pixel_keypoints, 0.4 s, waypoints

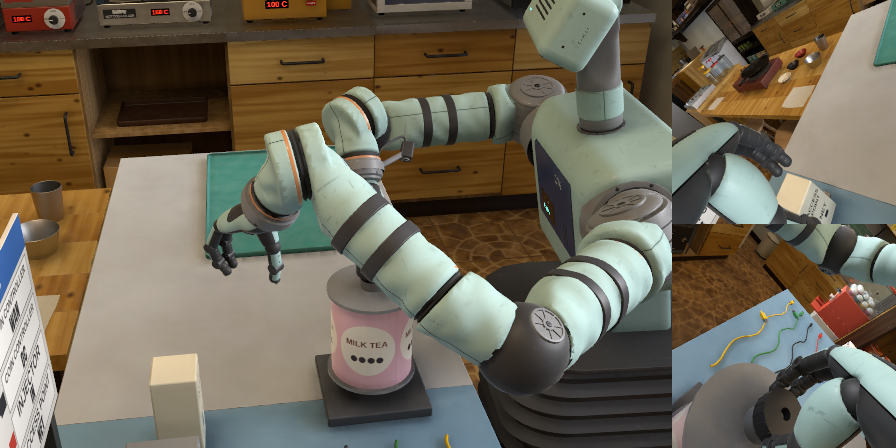R 55 55 1102, 1 89 46, 16 45 -88, 33, tips 4 17 104, 22 60 105, 4 66 105. L -103 54 971, 9 80 59, 89 20 -41, 50, tips 13 -8 105, 18 -70 106, 4 -70 106. Base. Camera 776, -1 -89 -46

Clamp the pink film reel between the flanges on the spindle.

R538440500535547494539569506t521539483i494475490m500482495 L399442500441576499389555501t500500500i500500500m500500500 B500500500
